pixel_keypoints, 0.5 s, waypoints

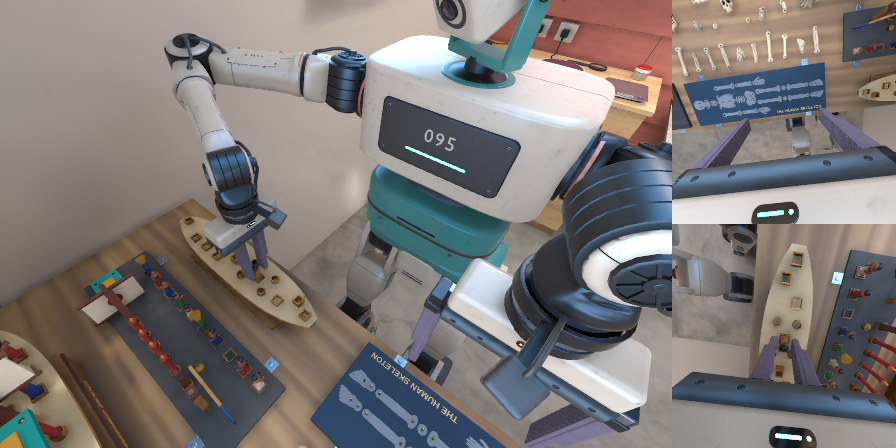R -171 93 671, -2 69 72, -63 55 -54, 27. L 153 183 353, -3 69 72, -78 -47 42, 128. Base. Camera 644, 3 -69 -72

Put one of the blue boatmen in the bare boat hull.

R406496469427545476407568470 B500500500
